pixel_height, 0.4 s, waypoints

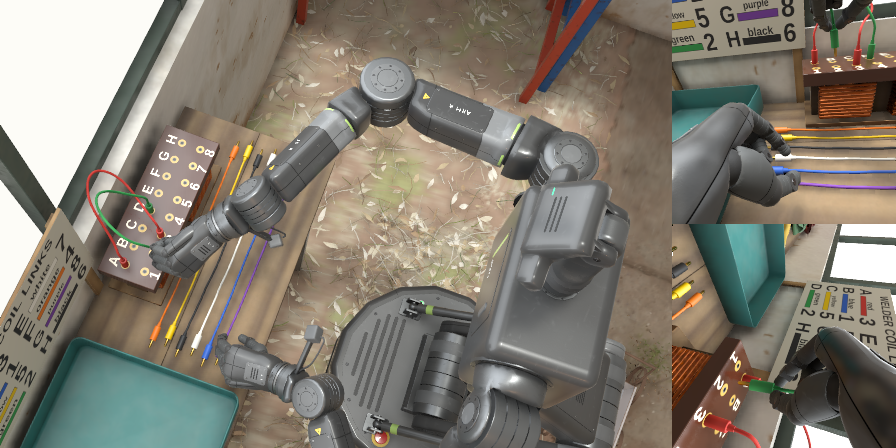R -175 1307 412, -74 61 28, -35 0 -94, 0, tips 15 36 124, 17 54 125, 7 44 67, -10 41 59, -21 41 54. L -40 1432 285, -26 79 55, 96 29 3, 9, tips 15 -31 124, 16 -65 126, 7 -44 74, -10 -40 66, -21 -39 59. Base. Camera 1509, 10 94 34, 99 -10 0

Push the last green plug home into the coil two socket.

R148250184500500501500t500504499i500496498m500500500r500500500l500500500 L224339081488536502501t500500500i500500500m500500500r500500500l500500500 B500500500
